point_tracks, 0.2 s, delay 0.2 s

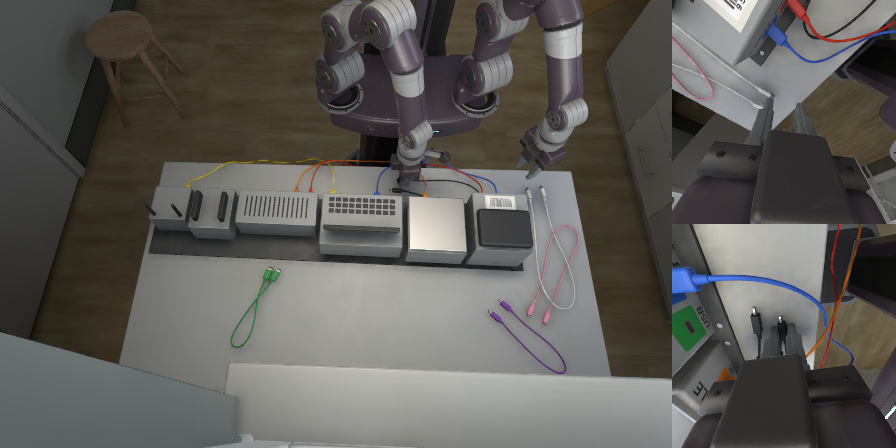R 193 -126 1287, 2 41 91, -6 -91 41, 12. L 494 -144 1175, 1 41 91, -45 -81 37, 30. Base. Camera 1139, -2 -41 -91
0: (408.8, 155.2, 1.178)
1: (404.1, 183.2, 1.281)
2: (402.7, 173.5, 1.294)
10: (545.6, 140.5, 1.065)
11: (520.6, 159.8, 1.184)
12: (532.4, 174.8, 1.165)
base: (0.000, 0.000, 0.000)

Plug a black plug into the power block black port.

0: (408.2, 155.3, 1.179)
1: (403.2, 181.5, 1.284)
2: (402.4, 175.3, 1.293)
10: (543.4, 140.7, 1.065)
11: (518.7, 159.9, 1.184)
12: (530.3, 175.0, 1.165)
